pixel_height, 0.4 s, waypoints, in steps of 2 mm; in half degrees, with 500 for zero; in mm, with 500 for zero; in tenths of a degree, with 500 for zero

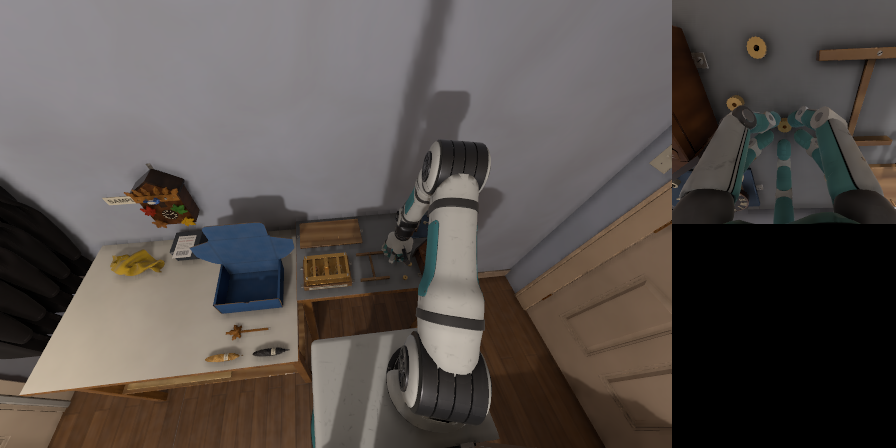R 249 918 557, 0 100 0, -64 0 77, 26, tips 0 -21 147, 20 -6 146, 12 17 147, -13 17 146, -20 -7 147. Base. Camera 1829, 0 78 62, 100 0 0

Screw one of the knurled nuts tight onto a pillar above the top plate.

R393257445500499500501t500500500i500500500m500500500r500501500l500500500 B500500500
